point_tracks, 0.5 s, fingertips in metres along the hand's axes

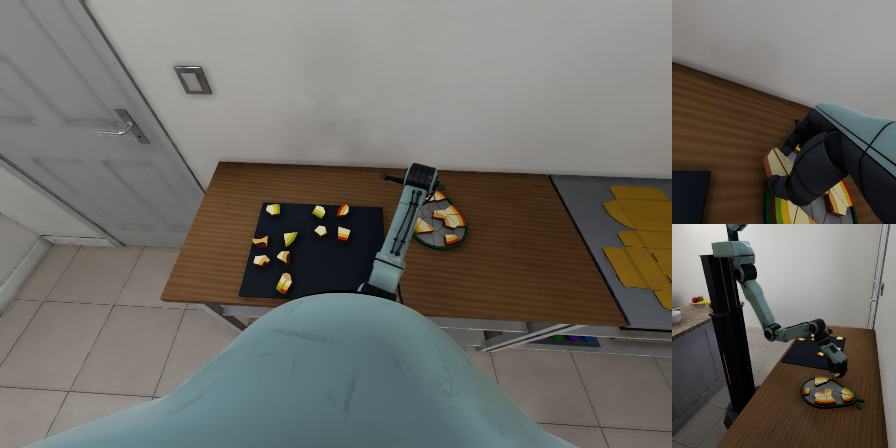R 263 -82 920, -2 55 83, 55 -69 47, 19, tips 20 30 148, 20 83 150, 8 54 75, -13 51 67. Base. Camera 1632, 0 -55 -83
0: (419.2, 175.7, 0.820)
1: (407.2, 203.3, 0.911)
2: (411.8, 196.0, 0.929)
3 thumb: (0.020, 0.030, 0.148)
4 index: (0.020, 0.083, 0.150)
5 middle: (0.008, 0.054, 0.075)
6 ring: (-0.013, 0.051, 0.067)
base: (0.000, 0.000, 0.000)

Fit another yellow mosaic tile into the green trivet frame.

0: (447.2, 176.7, 0.832)
1: (432.5, 201.5, 0.929)
2: (437.8, 198.9, 0.935)
3 thumb: (0.021, 0.042, 0.146)
4 index: (0.022, 0.071, 0.148)
